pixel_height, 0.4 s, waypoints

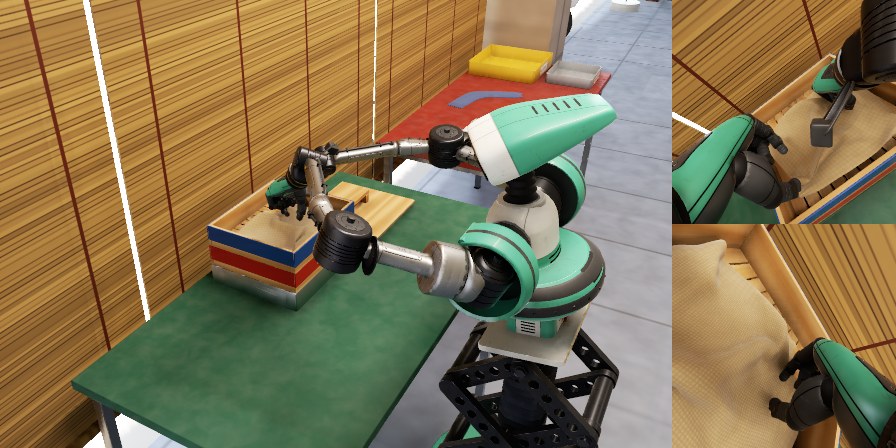R -129 954 1659, 6 97 21, -96 0 27, 13, tips 15 27 124, 16 67 125, 6 43 73, -10 41 65, -21 39 58. L -121 844 1474, 8 99 10, 79 0 -61, 22, tips 15 -21 124, 15 -73 125, 6 -43 74, -10 -40 66, -22 -39 60. Base. Camera 1095, 0 51 86, 100 1 0

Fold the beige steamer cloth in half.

R286213139496493501501t500500500i500502500m500500500r500500500l500500499 L290212251500500500501t500500500i499499500m500500500r500500500l500500500 B500500501
